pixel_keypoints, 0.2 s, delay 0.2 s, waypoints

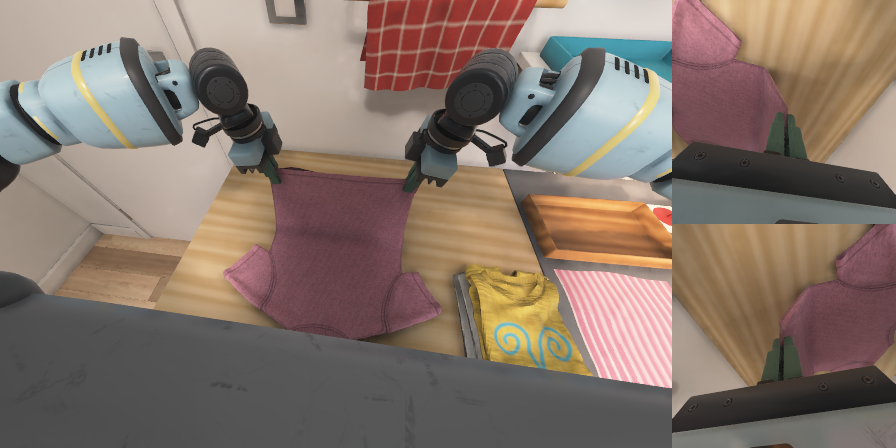R 150 -80 490, -17 45 88, -15 87 -47, 3. L -132 -104 527, 18 49 85, 12 -87 48, 3. Base. Head 8 55. Camera 535, 0 -57 -82

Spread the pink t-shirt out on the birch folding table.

R593386641566438608566446616 L425373624447427598446435605 B499500500
